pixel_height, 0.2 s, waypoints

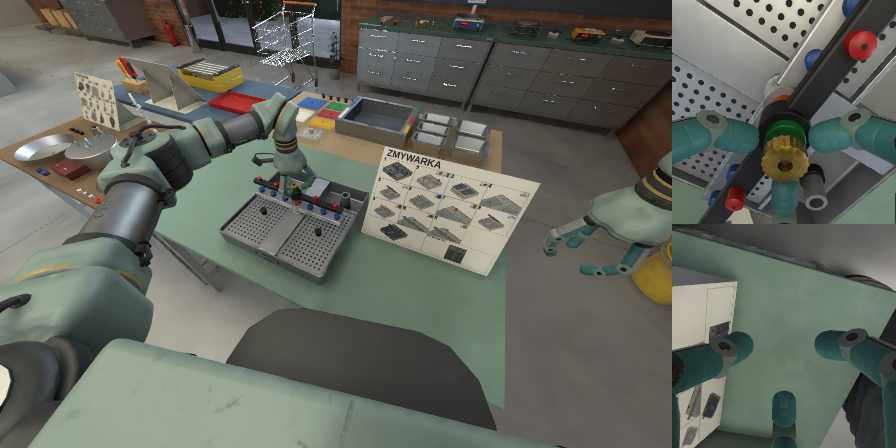R 450 368 225, 0 100 0, -66 0 -75, 48, tips 0 -32 147, 28 16 147, -28 16 147. L -132 489 539, 0 100 0, -61 0 79, 36, tips 0 26 133, 22 -13 132, -22 -13 132. Base. Camera 654, 0 78 63, 100 0 0

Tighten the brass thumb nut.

R571252286500500500501t500500500i500500500m499499500 L294188165500421500501t500500500i500500500m500500500 B500500500
